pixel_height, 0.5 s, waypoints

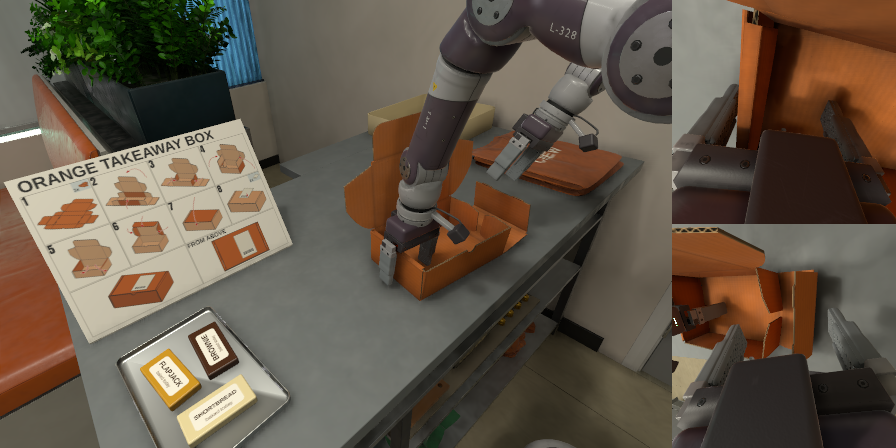R 339 361 699, -50 87 3, 69 37 63, 94. L 109 480 549, -8 100 3, 83 5 55, 93. Base. Camera 498, -4 56 83, 100 7 0

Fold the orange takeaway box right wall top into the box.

R499192084483516523500 L405269009498500503501 B500500500
